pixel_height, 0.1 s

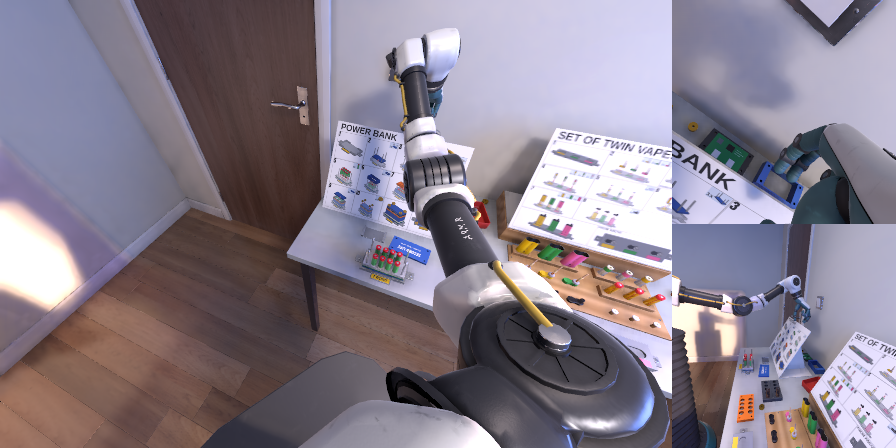R 235 358 695, -6 99 -16, 35 17 92, 44, tips 15 17 124, 24 76 125, 6 76 125, -10 40 66, -21 39 59. Base. Head -32 47. Camera 646, 1 75 66, 100 -2 0

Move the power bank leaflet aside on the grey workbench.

R412128284500500500499t500500500i500500500m500500500r500500500l499500500 B500500500 E500500
